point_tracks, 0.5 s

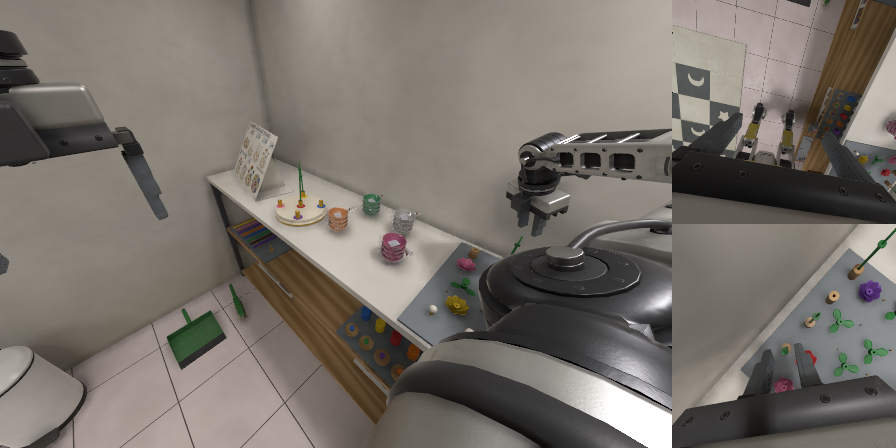R 494 7 571, 37 73 58, 17 56 -81, 30. L -247 5 222, 0 82 57, 71 -41 58, 110. Base. Head -45 35. Camera 504, 0 -82 -57
0: (535.5, 187.2, 0.502)
1: (520.6, 220.4, 0.591)
2: (537.5, 231.5, 0.551)
10: (-27.5, 86.4, 0.153)
11: (161.0, 204.7, 0.259)
12: (-22.3, 261.4, 0.184)
base: (0.000, 0.000, 0.000)
head: (-0.785, 0.609)

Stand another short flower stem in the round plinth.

0: (526.0, 201.0, 0.527)
1: (513.3, 230.9, 0.616)
2: (528.7, 242.3, 0.576)
